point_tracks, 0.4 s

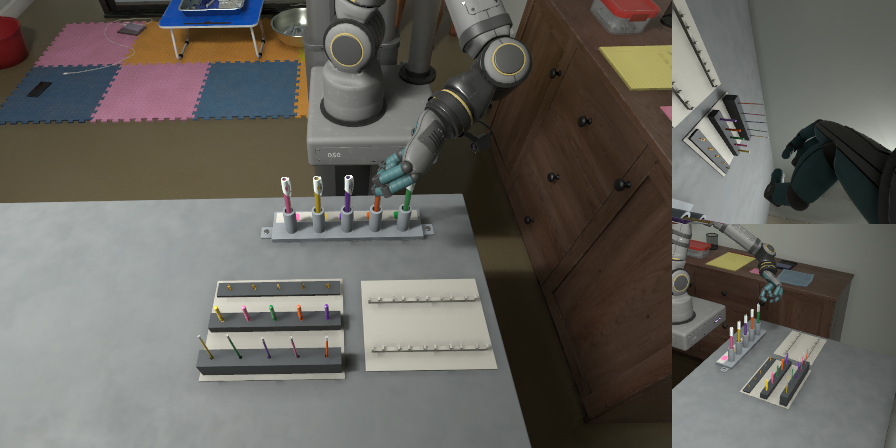R 51 -55 562, -74 37 56, -26 61 -75, 9, tips 14 23 90, 15 53 91, 5 36 62. Base. Camera 602, -2 -62 -79
0: (451.4, 140.0, 0.494)
1: (374.2, 176.7, 0.572)
2: (370.1, 188.1, 0.551)
3: (0.014, 0.023, 0.090)
4: (0.015, 0.053, 0.091)
5: (0.005, 0.036, 0.062)
base: (0.000, 0.000, 0.000)

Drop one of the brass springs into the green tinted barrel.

0: (395.0, 182.4, 0.493)
1: (345.0, 218.7, 0.590)
2: (336.2, 229.5, 0.572)
3: (0.014, 0.025, 0.090)
4: (0.015, 0.051, 0.090)
5: (0.005, 0.037, 0.061)
